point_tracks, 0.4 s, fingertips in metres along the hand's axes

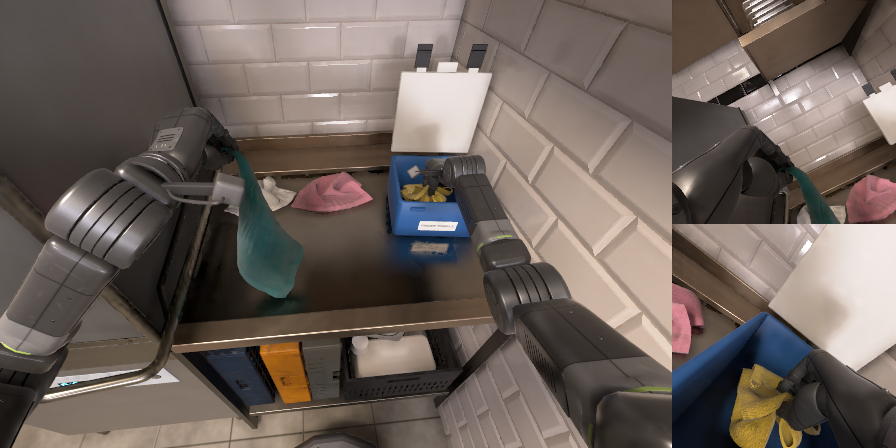R 270 -106 862, 1 51 86, 3 -86 51, 5, tips 7 31 125, 21 49 125, 0 53 128, -13 50 123, -27 49 109. L -168 -114 457, 15 -2 99, 9 100 1, 0, tips 13 -41 124, 22 -51 126, 2 -47 124, -12 -47 122, -27 -49 109. Base. Head -6 46. Camera 1476, 0 -70 -72
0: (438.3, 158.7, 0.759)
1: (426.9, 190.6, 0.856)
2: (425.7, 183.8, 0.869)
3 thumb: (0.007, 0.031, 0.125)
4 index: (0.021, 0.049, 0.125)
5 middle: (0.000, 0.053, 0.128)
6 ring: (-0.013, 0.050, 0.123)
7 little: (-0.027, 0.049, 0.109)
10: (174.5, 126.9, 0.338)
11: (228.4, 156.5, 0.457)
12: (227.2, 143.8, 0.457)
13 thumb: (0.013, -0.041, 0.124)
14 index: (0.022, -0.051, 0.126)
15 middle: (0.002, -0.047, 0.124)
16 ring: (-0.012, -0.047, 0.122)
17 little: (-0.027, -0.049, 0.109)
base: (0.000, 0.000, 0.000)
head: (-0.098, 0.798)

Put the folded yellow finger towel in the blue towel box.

0: (437.7, 163.9, 0.763)
1: (426.8, 197.2, 0.854)
2: (425.8, 192.1, 0.866)
3 thumb: (0.019, 0.072, 0.105)
4 index: (0.019, 0.029, 0.115)
5 middle: (0.006, 0.036, 0.120)
6 ring: (-0.013, 0.047, 0.121)
10: (174.6, 126.9, 0.338)
11: (228.4, 156.5, 0.457)
12: (227.2, 143.7, 0.457)
13 thumb: (0.020, -0.077, 0.105)
14 index: (0.018, -0.028, 0.114)
15 middle: (0.005, -0.039, 0.120)
16 ring: (-0.012, -0.048, 0.122)
head: (-0.097, 0.799)
